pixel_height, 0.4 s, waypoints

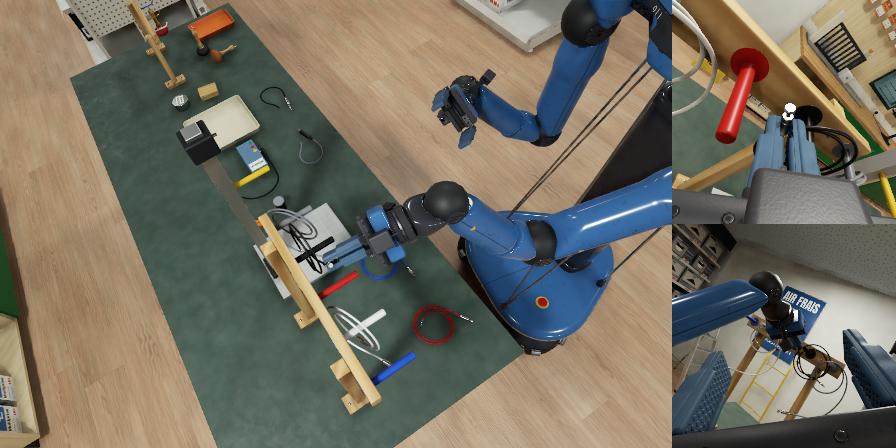R 173 715 622, -30 -42 -86, -56 -65 51, 94. L -87 668 289, -91 22 -34, -40 -62 68, 8. Camera 1091, -10 87 47, 99 12 0

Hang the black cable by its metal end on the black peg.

R451123375 L341282316548500508492
